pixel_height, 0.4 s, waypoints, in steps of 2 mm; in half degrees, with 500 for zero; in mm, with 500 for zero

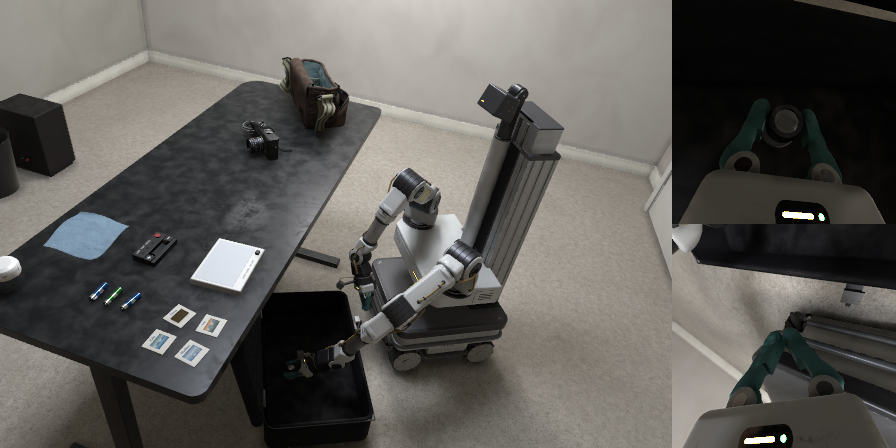R 245 1306 1233, 21 87 -45, -35 50 79, 0. L -11 1493 1079, -82 57 9, 11 0 99, 32. Camera 1578, 6 61 79, 99 -10 0

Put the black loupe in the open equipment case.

R364310124 L288373030500500500496
